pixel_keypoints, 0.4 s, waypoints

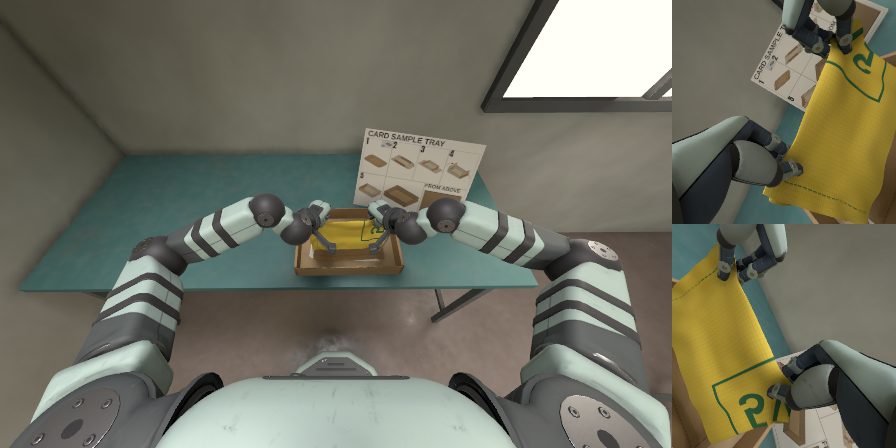R 112 -6 675, 2 35 94, -41 -85 33, 0, tips 11 33 104, 18 45 106, 3 47 107, -11 38 102. L -39 -7 676, -1 35 94, -38 86 -33, 0, tips 13 -31 105, 18 -43 106, 3 -43 106, -11 -39 103. Base. Head 0 55. Camera 1549, 0 -57 -82

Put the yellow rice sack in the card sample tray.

R539427631534462610531454609t508542470i497471484m501482490r500500500 L483428629485461608487455607t507455469i497527484m502515491r500501500 B500500500
